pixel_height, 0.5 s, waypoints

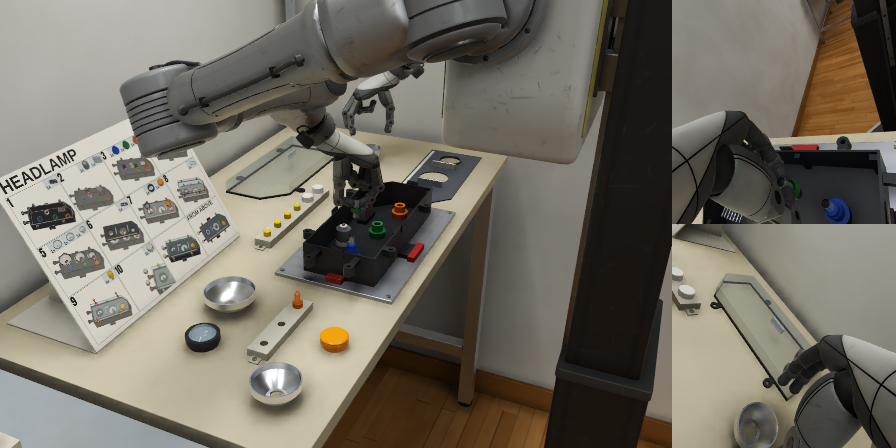R 82 610 1665, 0 100 0, -100 0 -1, 71, tips 12 8 134, 26 94 136, 7 94 136, -11 44 71. L 33 575 1166, 0 100 -1, -97 0 -23, 0, tips 18 -40 122, 19 -62 124, 7 -48 70, -11 -45 62. Base. Camera 694, 0 47 88, 100 1 0

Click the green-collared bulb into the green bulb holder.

R369127084t500501500i500499500m500500500r500500499 L375200090501499500501t501496499i501505498m500500500r500500500 B500500500
